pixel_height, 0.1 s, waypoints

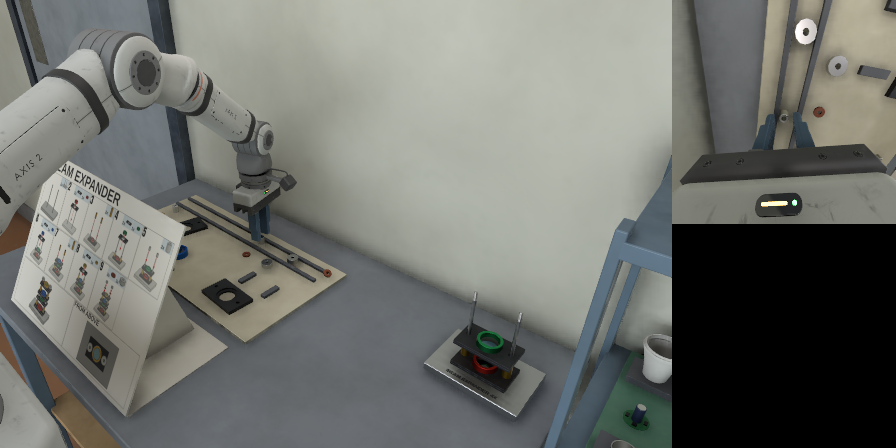R -169 591 973, 0 100 0, -46 0 -89, 25. Base. Camera 629, 0 51 86, 100 0 0

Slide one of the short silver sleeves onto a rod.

R260233034500500500500 B500500499
